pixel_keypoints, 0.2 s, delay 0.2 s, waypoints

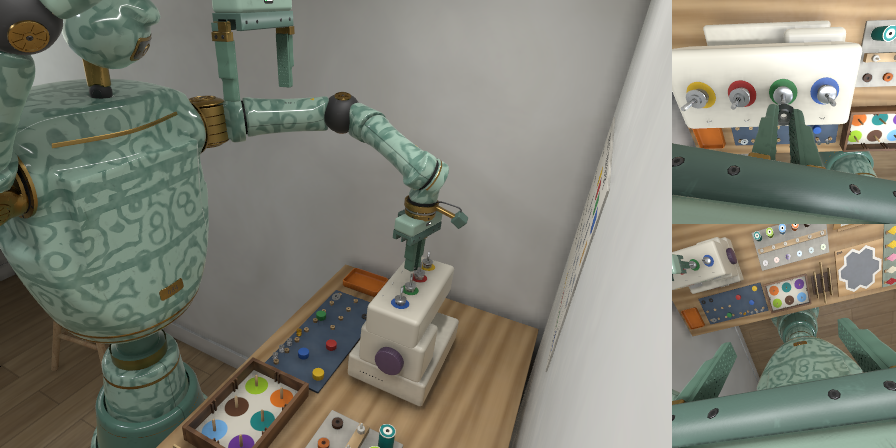R -106 -195 652, 1 90 44, -50 38 -78, 110. L 168 85 1020, -5 89 46, -70 30 -65, 13. Base. Camera 847, 4 -88 -46

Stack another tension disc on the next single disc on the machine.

R416149500 L582490505572566507579558502 B500500500
